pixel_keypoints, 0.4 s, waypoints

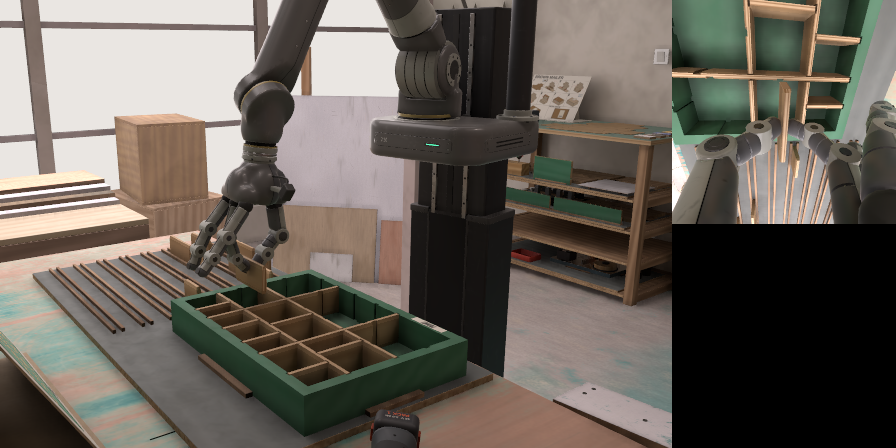R -150 64 1228, -10 98 18, -80 2 -59, 2, tips 0 -14 175, 30 106 172, 0 12 177, -30 94 177. Base. Camera 502, 0 -97 -25

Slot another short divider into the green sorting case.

R420460502418559501410559503t500525487i500503498m500462477r500500500 B500500500
